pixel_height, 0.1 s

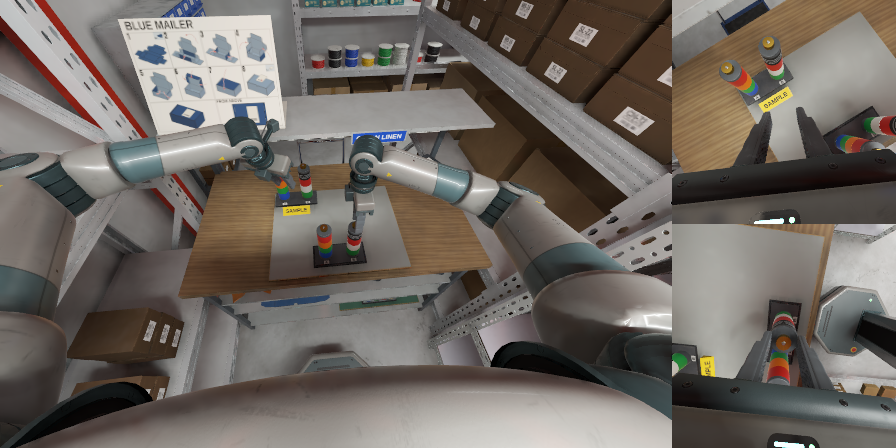R 70 580 423, 0 100 0, 7 0 -100, 40. L -169 526 547, 13 91 40, 95 0 -30, 40. Base. Head -5 54. Camera 798, 0 81 58, 100 0 0

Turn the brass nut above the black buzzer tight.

R367216253 L284182272 B500500500
